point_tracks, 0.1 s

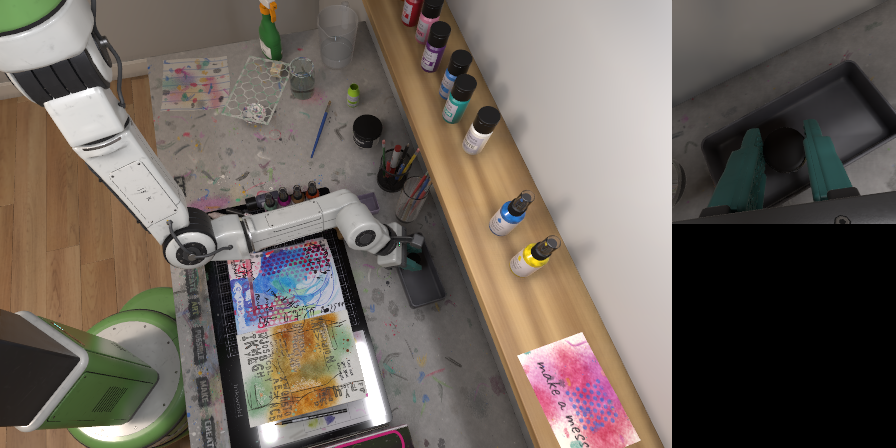R 189 84 1064, 64 35 69, -7 92 -40, 34. Camera 1075, 2 -40 -92
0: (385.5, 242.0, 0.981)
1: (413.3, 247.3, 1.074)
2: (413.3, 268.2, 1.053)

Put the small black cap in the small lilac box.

0: (376.4, 224.9, 0.975)
1: (406.5, 237.6, 1.062)
2: (403.4, 255.9, 1.043)
